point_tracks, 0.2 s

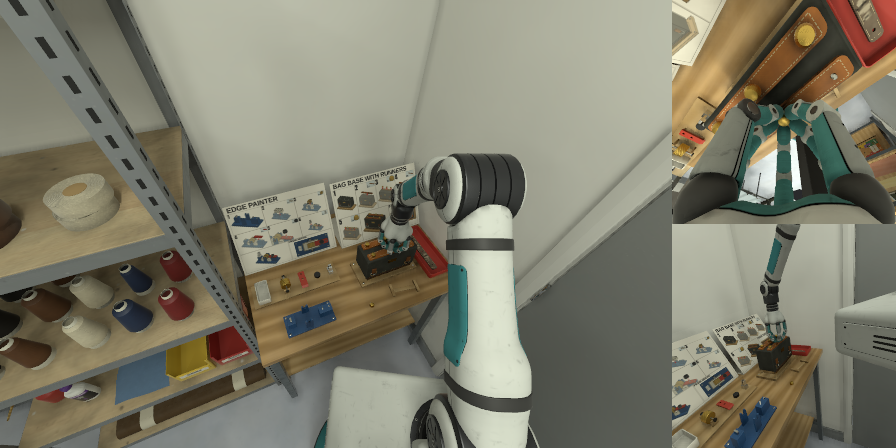R 205 84 978, 0 67 75, 23 73 -65, 14, tips 0 -15 146, 14 -4 146, 9 12 146, -9 12 145, -14 -5 147. Base. Camera 953, 0 -67 -75
0: (396.7, 224.2, 0.889)
1: (389.4, 242.3, 0.989)
2: (392.7, 249.6, 0.967)
3: (0.000, -0.015, 0.146)
4: (0.014, -0.004, 0.146)
5: (0.009, 0.012, 0.146)
6: (-0.009, 0.012, 0.145)
7: (-0.014, -0.005, 0.147)
base: (0.000, 0.000, 0.000)

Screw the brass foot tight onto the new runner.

0: (396.7, 224.1, 0.889)
1: (389.2, 242.3, 0.989)
2: (393.0, 249.6, 0.967)
3: (0.000, -0.016, 0.146)
4: (0.015, -0.004, 0.146)
5: (0.009, 0.013, 0.146)
6: (-0.009, 0.013, 0.145)
7: (-0.014, -0.005, 0.146)
